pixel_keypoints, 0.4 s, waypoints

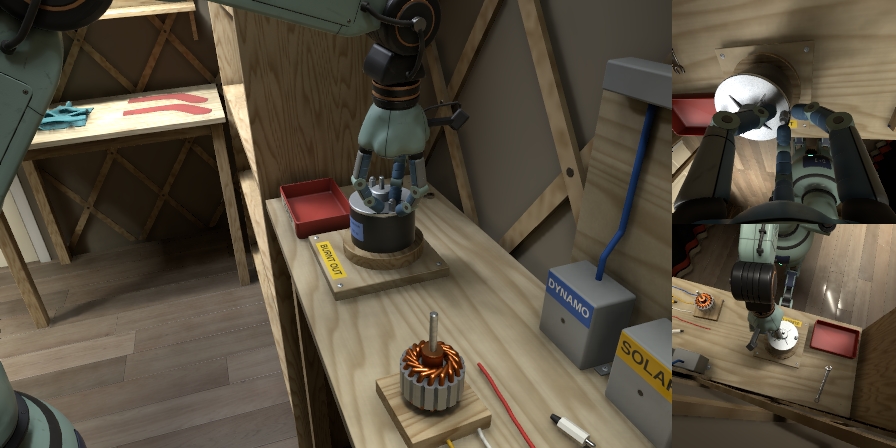R 80 -33 714, 3 82 58, -32 55 -77, 21, tips 0 -19 147, 16 9 147, -16 9 146. Base. Camera 442, -6 -87 -48

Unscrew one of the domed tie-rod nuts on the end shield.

R557346498557456491552470506t500508500i493496500m506497500
